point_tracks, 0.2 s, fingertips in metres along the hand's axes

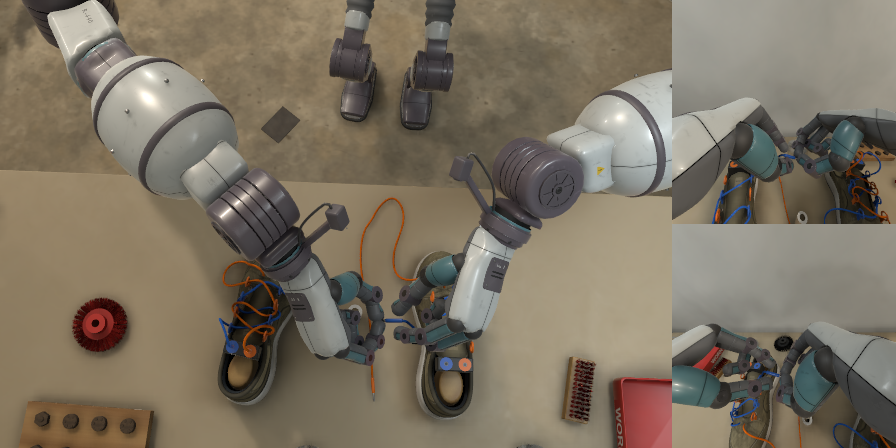R 59 135 831, 67 15 73, -7 99 -13, 0, tips 24 48 133, 29 65 136, 9 55 79. L 93 128 810, -65 39 65, -8 -89 45, 3, tips 22 -41 153, 24 -75 155, 9 -55 93. Base. Camera 1023, -1 -27 -96
0: (318.1, 318.0, 0.743)
1: (378.3, 313.3, 0.832)
2: (377.4, 327.9, 0.829)
3 thumb: (0.024, 0.048, 0.133)
4 index: (0.029, 0.065, 0.136)
5 middle: (0.009, 0.055, 0.079)
10: (475.6, 289.3, 0.731)
11: (403.2, 309.7, 0.815)
12: (405.6, 326.4, 0.804)
13 thumb: (0.022, -0.041, 0.153)
14 index: (0.024, -0.075, 0.155)
15 middle: (0.009, -0.055, 0.093)
base: (0.000, 0.000, 0.000)

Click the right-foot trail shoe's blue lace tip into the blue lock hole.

0: (317.8, 317.9, 0.742)
1: (378.2, 313.2, 0.831)
2: (377.3, 327.9, 0.829)
3 thumb: (0.026, 0.057, 0.128)
4 index: (0.030, 0.057, 0.130)
10: (474.2, 290.3, 0.732)
11: (402.0, 310.5, 0.816)
12: (404.3, 327.3, 0.805)
14 index: (0.024, -0.076, 0.156)
